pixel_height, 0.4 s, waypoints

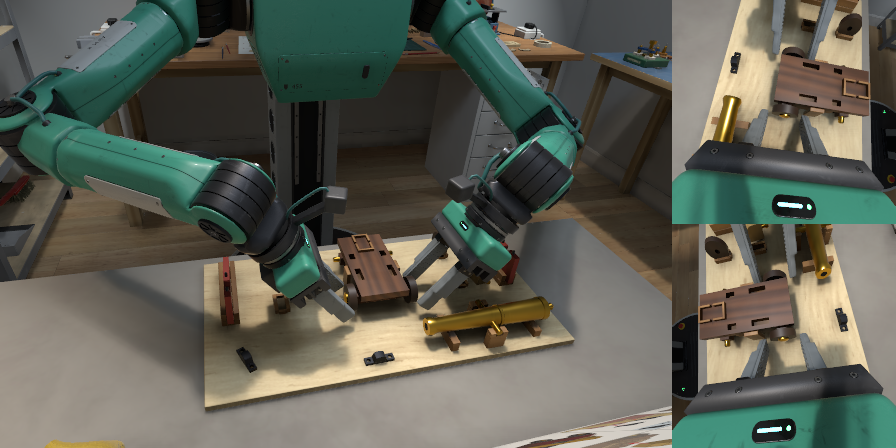R 23 428 447, 58 80 15, 24 0 -97, 47. L 139 428 475, -59 79 -15, -24 1 97, 47. Base. Camera 462, 3 57 82, 100 -5 0

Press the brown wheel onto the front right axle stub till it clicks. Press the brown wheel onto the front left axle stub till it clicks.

R341296035499500500460 L417286034500500500460 B500500500
